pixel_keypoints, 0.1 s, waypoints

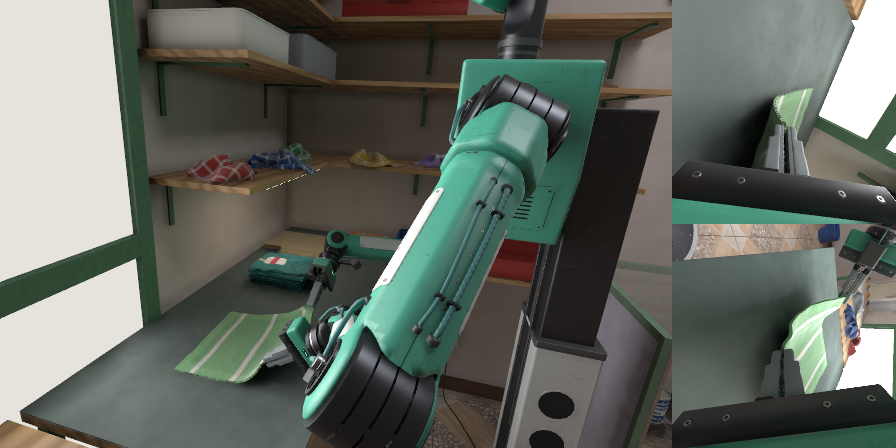R -67 222 1040, -32 76 -56, -18 -63 -76, 3. L -139 290 797, -80 42 42, -53 -83 -17, 3. Base. Camera 1387, 5 -96 -28

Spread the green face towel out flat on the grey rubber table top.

R495573496482630503479624496 L487695500439706499446722501 B500500500
